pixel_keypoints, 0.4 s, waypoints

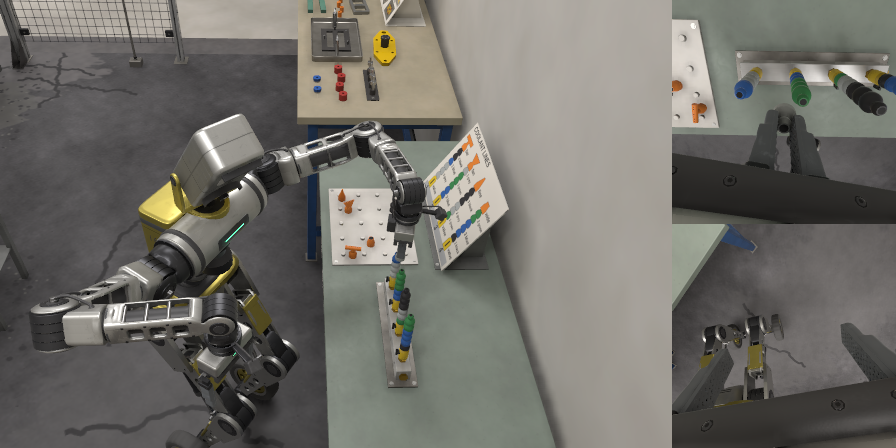R -215 311 1247, -3 72 70, -50 59 -63, 110. L 170 70 1610, -4 71 70, -17 69 -71, 14. Base. Camera 2193, 3 -72 -70

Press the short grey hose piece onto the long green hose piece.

R388676500 L571502494566556497566548491 B500500500
